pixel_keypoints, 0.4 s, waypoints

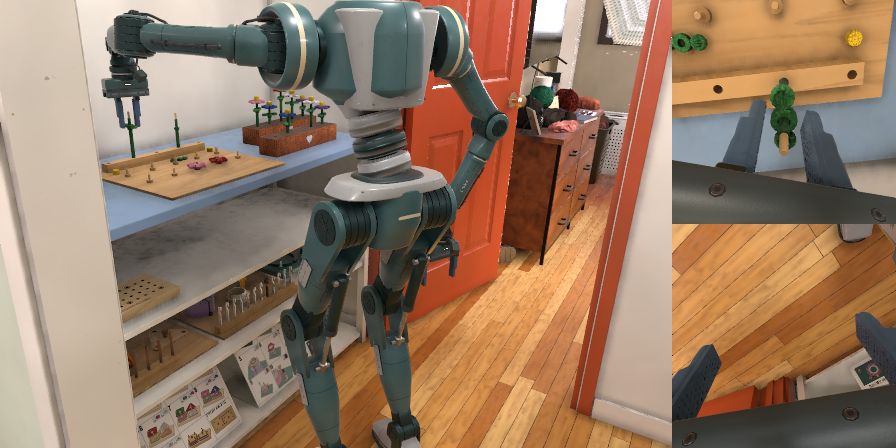R 323 168 1765, -1 93 36, -85 18 -50, 110. L -569 -279 1536, -1 94 35, -81 20 -55, 30. Base. Camera 1283, 1 -93 -36

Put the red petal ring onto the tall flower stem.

R603526501615570500584584500 L288268494284336494302334494 B500500500
